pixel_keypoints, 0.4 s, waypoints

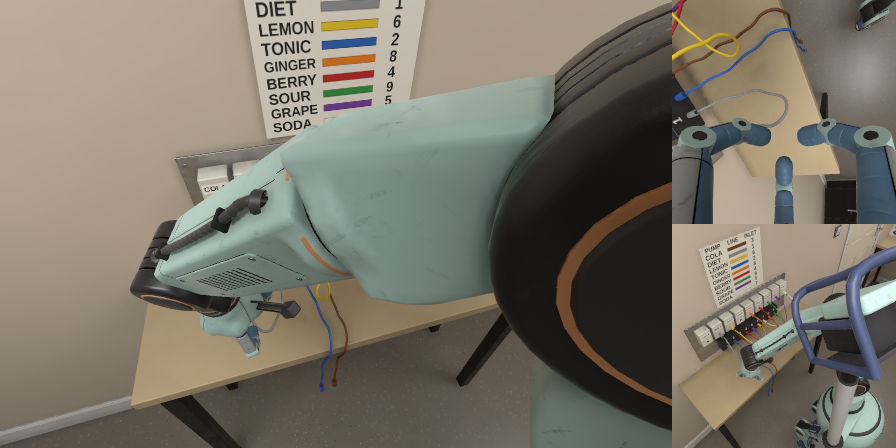R -148 162 538, 2 47 88, -61 70 -36, 30, tips 0 -23 133, 20 12 133, -20 12 132. Base. Camera 1515, 0 -72 -69

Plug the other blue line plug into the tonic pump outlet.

R388737503423707510416761501t500500500i500500500m500500500 B500500500
